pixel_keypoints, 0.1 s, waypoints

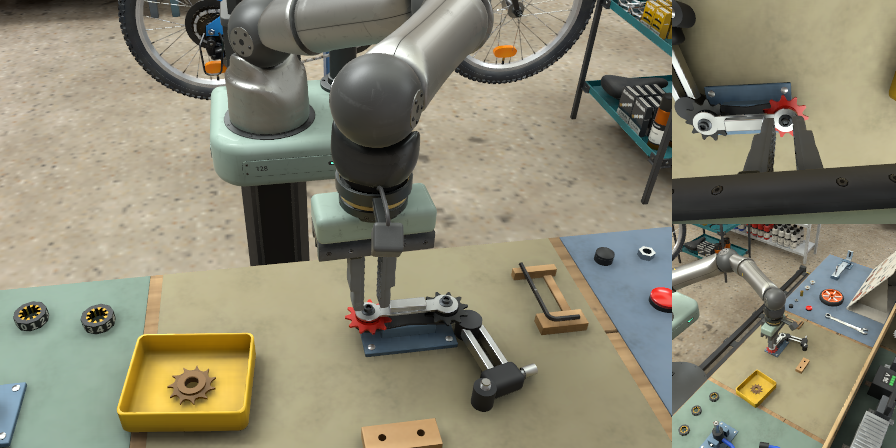R 36 73 695, 1 79 62, -99 11 -13, 16. Base. Camera 1426, -1 -79 -62

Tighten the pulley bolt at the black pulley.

R539464500551596505520610495 B500500500
